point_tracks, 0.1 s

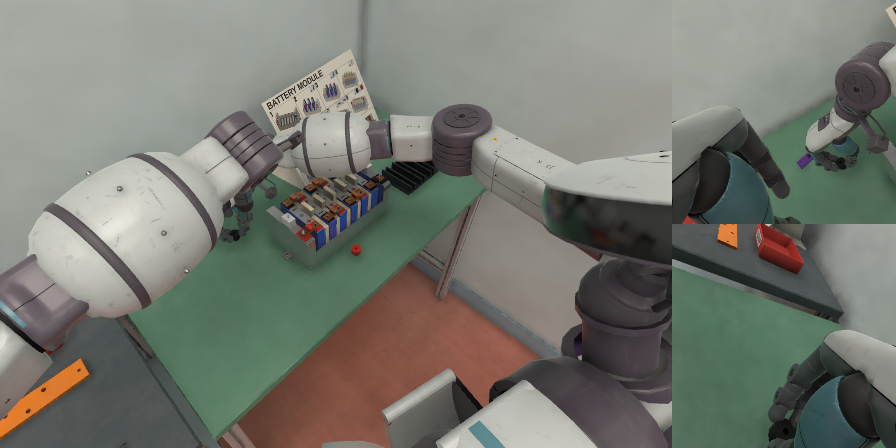R -273 23 1039, 2 66 75, -96 22 -17, 16, tips 22 39 153, 34 74 155, 8 77 154. L -195 -17 742, 2 66 75, 77 47 -43, 11, tips 22 -36 153, 23 -81 155, 9 -54 93. Base. Camera 850, -2 -66 -75
0: (222.8, 199.8, 0.950)
1: (240.2, 229.9, 1.042)
2: (226.6, 232.9, 1.036)
3: (0.022, 0.039, 0.153)
4: (0.034, 0.074, 0.155)
5: (0.008, 0.077, 0.154)
10: (217.7, 166.3, 0.652)
11: (238.6, 218.0, 0.736)
12: (227.9, 210.5, 0.749)
13: (0.022, -0.036, 0.153)
14: (0.023, -0.081, 0.155)
15: (0.009, -0.054, 0.093)
base: (0.000, 0.000, 0.000)

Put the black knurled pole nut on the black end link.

0: (221.9, 196.0, 0.940)
1: (236.7, 227.4, 1.031)
2: (228.7, 229.2, 1.028)
3: (0.023, 0.054, 0.148)
4: (0.033, 0.066, 0.152)
5: (0.008, 0.069, 0.151)
10: (217.8, 166.3, 0.652)
11: (238.7, 218.0, 0.735)
12: (227.9, 210.5, 0.749)
13: (0.022, -0.036, 0.154)
14: (0.023, -0.080, 0.155)
